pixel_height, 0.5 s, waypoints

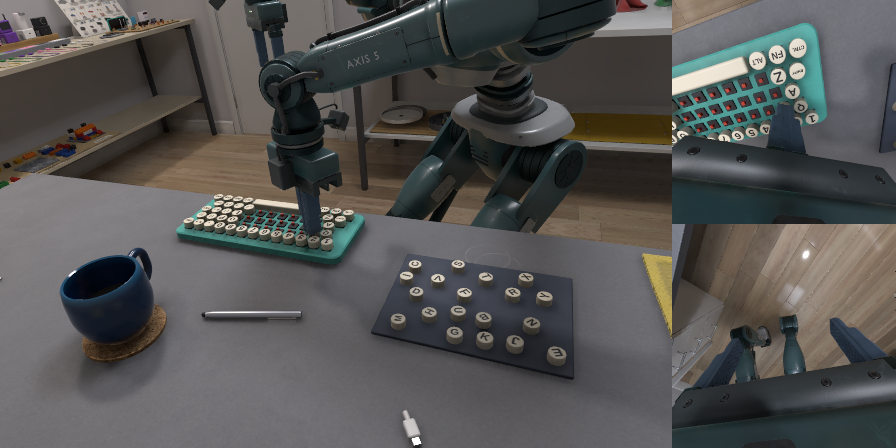R -156 198 984, 0 100 0, -41 0 91, 110. L -71 344 568, 0 100 -1, 62 0 -79, 0. Base. Camera 385, -5 52 85, 99 10 0

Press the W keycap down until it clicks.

R271064186500500500500 L311220046501499500500 B500500500
